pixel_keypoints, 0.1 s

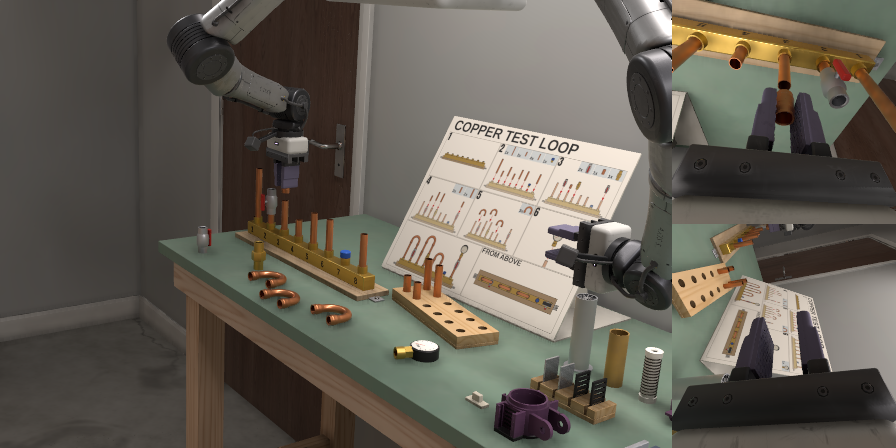R 338 28 1310, -57 -23 79, 4 -97 -26, 27. L -111 -95 1942, -4 96 26, -56 -24 79, 18. Base. Camera 586, 5 -96 -26

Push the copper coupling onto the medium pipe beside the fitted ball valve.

L451360501447438497452441504 B500500500
